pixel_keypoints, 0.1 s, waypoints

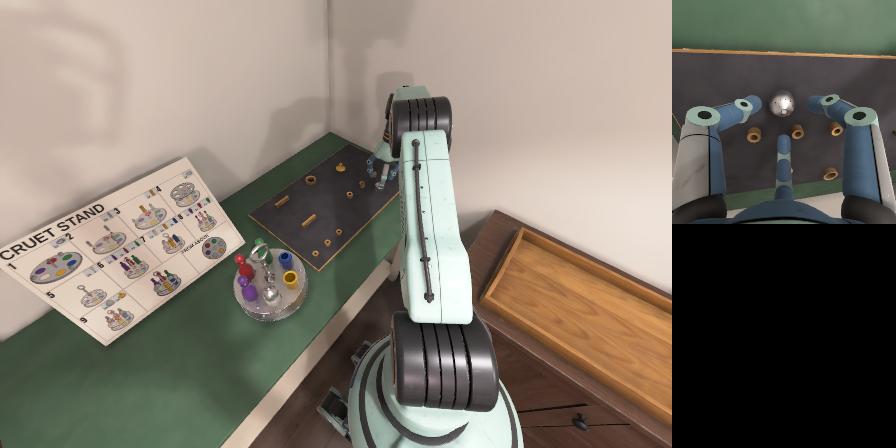R 166 -167 954, -9 71 70, -92 20 -33, 59, tips 0 -37 146, 32 19 146, -33 19 146. Base. Camera 1504, 0 -62 -78

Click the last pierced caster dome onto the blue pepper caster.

R552386501552428500536433504t500500500i501500501m500500500 B500500500
